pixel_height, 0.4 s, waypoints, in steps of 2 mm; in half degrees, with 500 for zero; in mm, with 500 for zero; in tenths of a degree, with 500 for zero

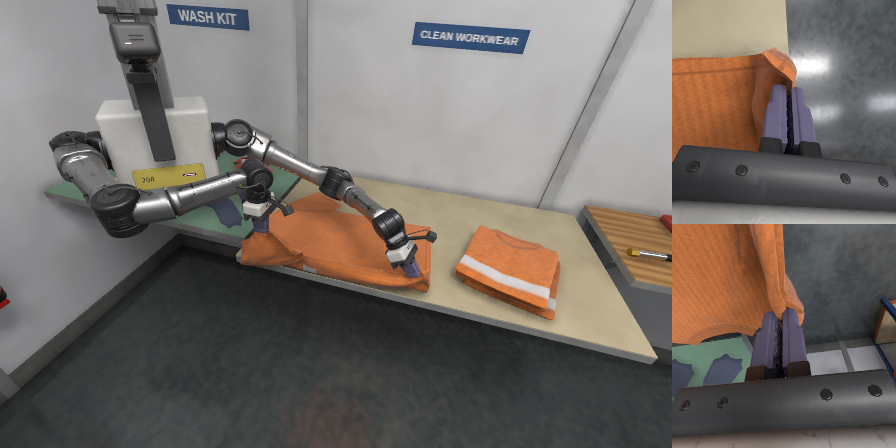R -195 574 800, 0 100 0, -30 0 -96, 4. L 268 668 730, 52 80 -29, -48 0 -87, 2. Base. Camera 1555, 3 57 82, 100 -5 0

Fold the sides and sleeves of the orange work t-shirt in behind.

R258230490500500500502 L412276444500500500498 B485512500
